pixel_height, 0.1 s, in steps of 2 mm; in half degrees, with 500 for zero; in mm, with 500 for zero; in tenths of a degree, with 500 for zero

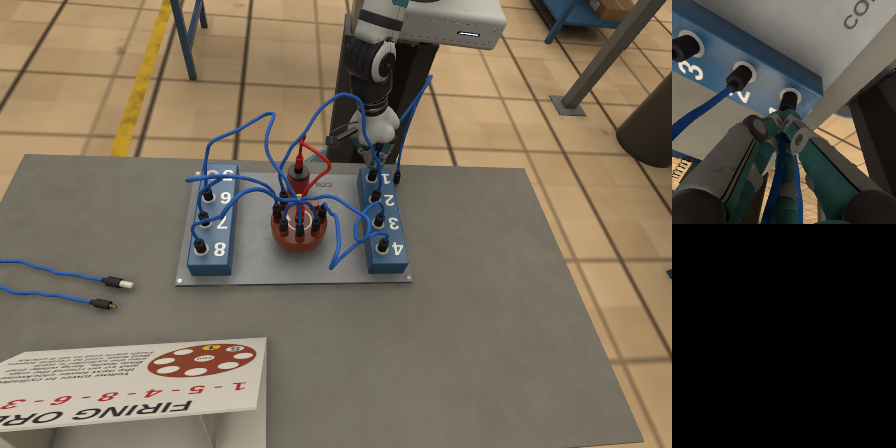R 162 615 570, 24 97 -4, 37 -5 93, 2, tips 0 -8 149, 8 -3 151, 6 7 151, -5 9 152, -9 -3 151. Base. Camera 1537, 10 84 54, 99 -12 0

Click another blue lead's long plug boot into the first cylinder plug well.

R375160462500500500529t500524484i464512476m477470476r521468476l535512476
